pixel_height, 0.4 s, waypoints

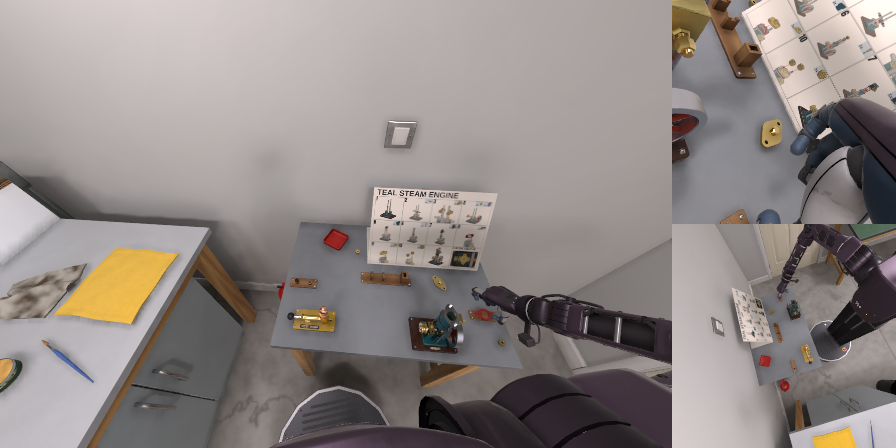R 428 650 249, 4 100 5, -47 -2 88, 30, tips 13 10 91, 13 69 91, 5 37 63, -8 34 56, -18 33 50. Base. Camera 769, 0 75 66, 100 0 0

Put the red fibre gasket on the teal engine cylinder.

R487310056497552505499t500500500i501500500m500499500r500500500l501500500 B500500500
